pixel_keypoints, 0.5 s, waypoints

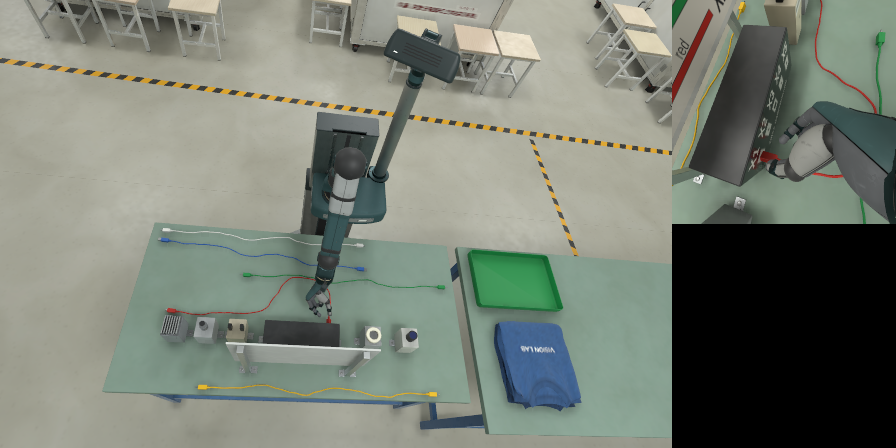R -45 332 1356, 39 88 28, -84 22 50, 18, tips 15 24 124, 15 70 125, 6 44 70. Base. Camera 2248, 14 -50 -85

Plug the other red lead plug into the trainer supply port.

R473588497491627495481630499t500493500i500506500m500500503 B500500500
